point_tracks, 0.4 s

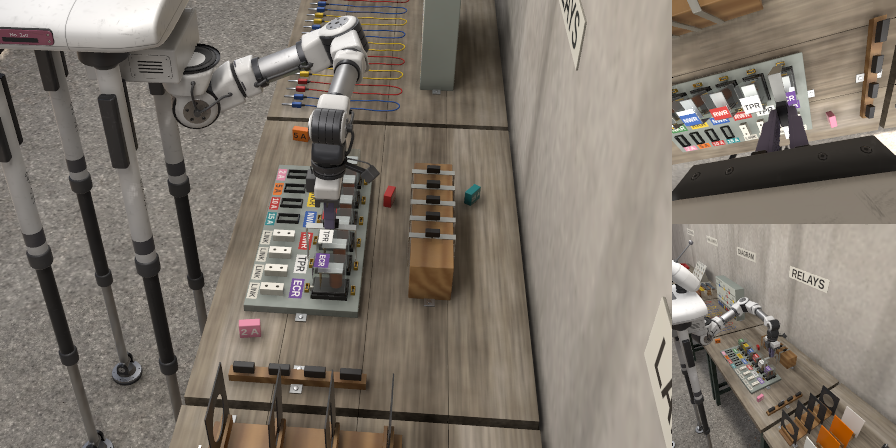R -12 -9 1750, 1 77 63, -9 63 -77, 13. Base. Camera 1312, -1 -78 -63
0: (328.4, 170.6, 1.674)
1: (330.0, 213.7, 1.762)
2: (328.4, 223.9, 1.737)
base: (0.000, 0.000, 0.000)

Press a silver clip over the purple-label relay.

0: (327.5, 198.3, 1.716)
1: (328.5, 241.2, 1.799)
2: (327.5, 247.4, 1.784)
